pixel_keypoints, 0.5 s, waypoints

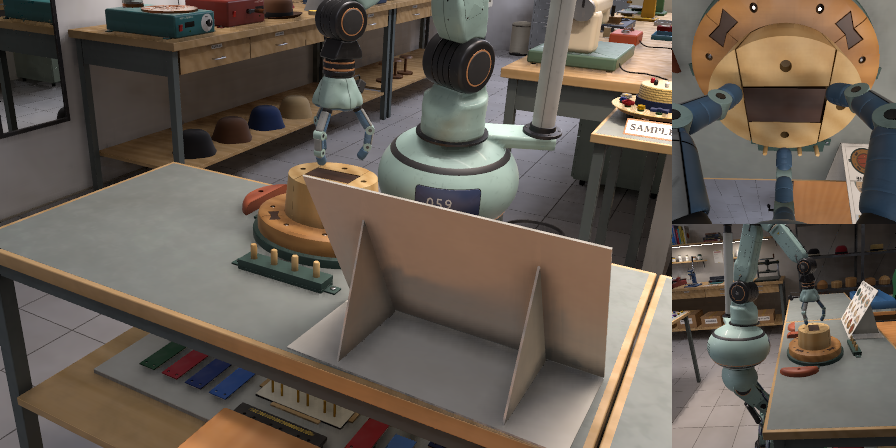R -1 -142 1382, -4 93 38, 51 34 -79, 85, tips 0 -50 146, 44 25 146, -44 26 147. Base. Camera 591, 2 -92 -39

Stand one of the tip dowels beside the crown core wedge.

R491296482478381475498397490t500515500i487493500m512493500 B500500500
